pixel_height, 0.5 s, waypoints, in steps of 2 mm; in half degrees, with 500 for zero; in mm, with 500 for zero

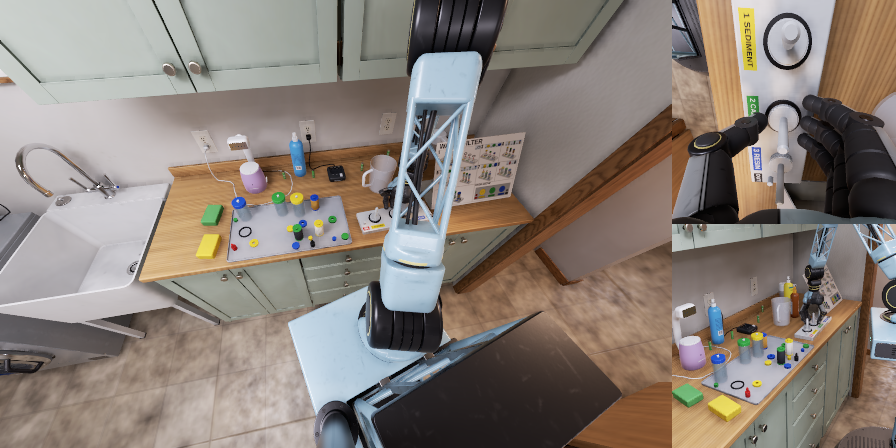R 267 776 632, 0 100 0, -23 0 97, 44, tips 0 -35 176, 30 32 178, 0 33 178, -30 32 178. Camera 1733, 0 81 58, 100 0 0

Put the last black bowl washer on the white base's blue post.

R396205492500499500501t500500500i500501500r500501500
